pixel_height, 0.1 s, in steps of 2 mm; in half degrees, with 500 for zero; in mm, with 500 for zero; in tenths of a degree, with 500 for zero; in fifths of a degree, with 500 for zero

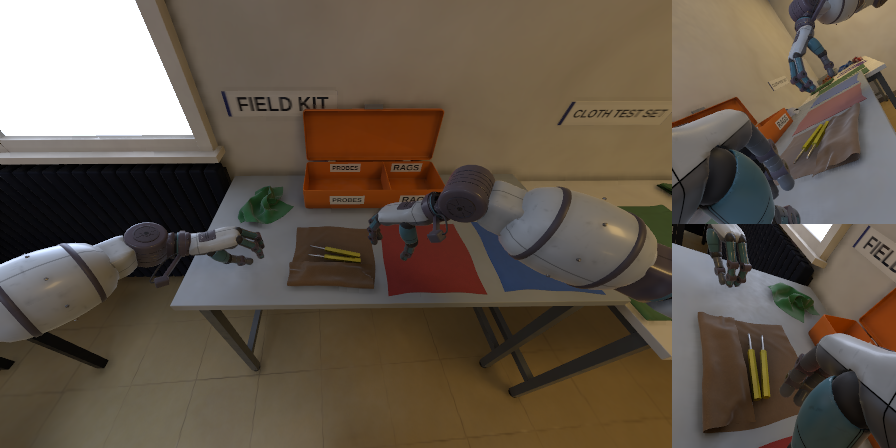R 147 502 418, 2 100 -1, -74 2 67, 68, tips 22 15 154, 30 104 155, 6 103 154. L -247 576 439, 47 86 21, -79 51 -35, 20, tips 21 -38 154, 30 -78 155, 6 -78 154. Base. Head 0 45. Camera 1447, 0 71 71, 100 0 0

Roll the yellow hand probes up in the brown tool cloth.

R387247468498492497494t500503500i500495500m500495500 L256256436496503511500t500500500i500501500 B500500500
